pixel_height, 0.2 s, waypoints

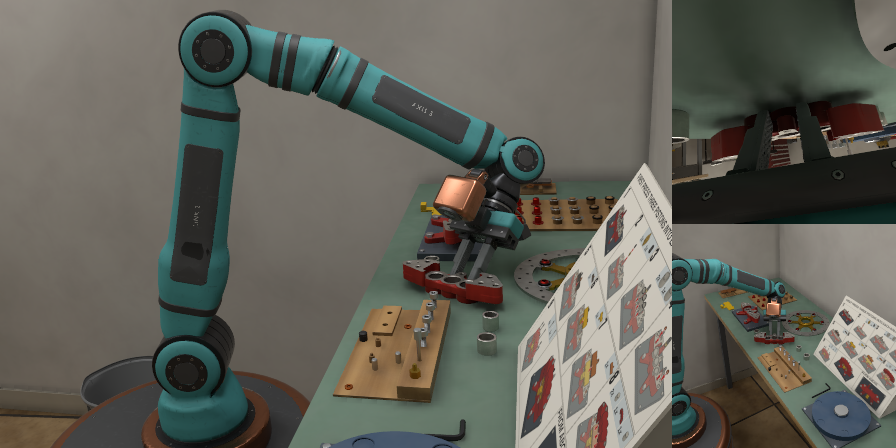R 174 486 1093, -50 70 -52, 72 0 -70, 26. Camera 505, -3 32 95, 100 9 0

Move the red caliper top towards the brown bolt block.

R464275021501500499500
